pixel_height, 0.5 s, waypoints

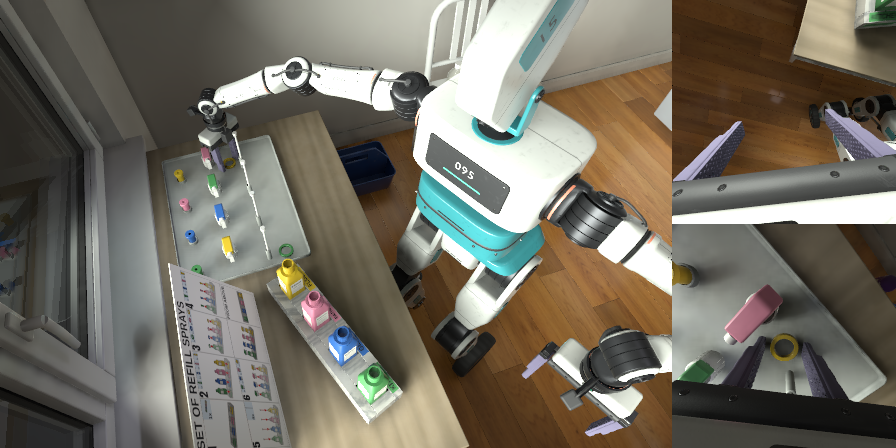R -388 1150 1037, 0 100 0, 56 0 83, 58. L 406 914 209, 0 100 0, -66 0 75, 128. Base. Camera 1168, -2 83 56, 100 2 0

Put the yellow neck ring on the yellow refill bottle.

R228161017501499499445 B500500500
